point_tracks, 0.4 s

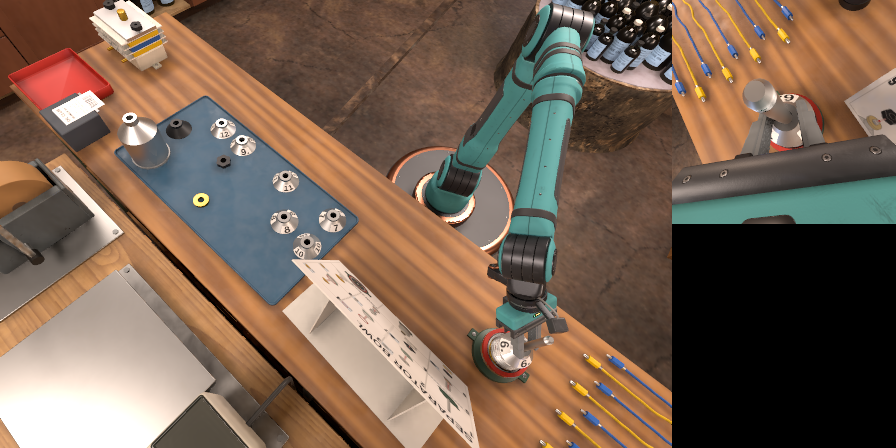R 398 258 749, 22 88 43, -90 35 -26, 31. Base. Camera 874, 8 -46 -88
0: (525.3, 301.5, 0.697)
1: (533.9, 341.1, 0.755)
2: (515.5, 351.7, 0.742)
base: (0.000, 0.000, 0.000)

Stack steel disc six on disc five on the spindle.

0: (525.4, 301.9, 0.697)
1: (538.1, 338.9, 0.758)
2: (511.3, 354.4, 0.740)
